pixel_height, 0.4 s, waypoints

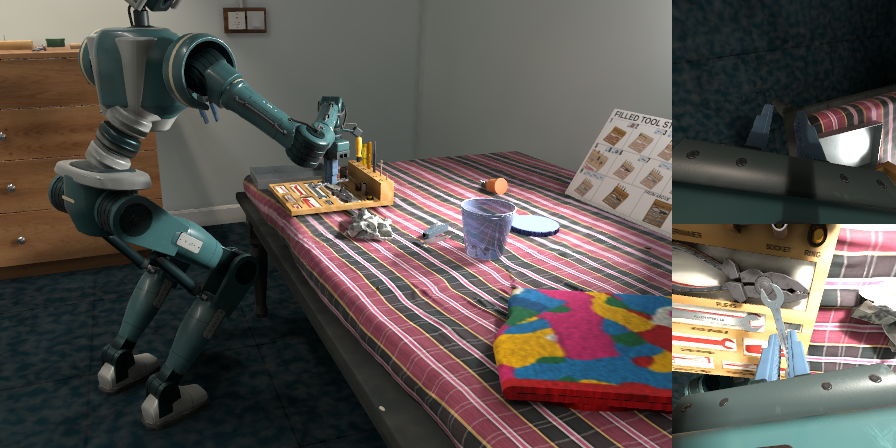R -15 485 1704, 0 100 0, 64 0 -77, 10. L -447 393 2175, 23 94 26, 97 -22 -7, 28. Base. Camera 575, 0 34 94, 100 0 0

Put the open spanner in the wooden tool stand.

R317175087500446501490 B500500500
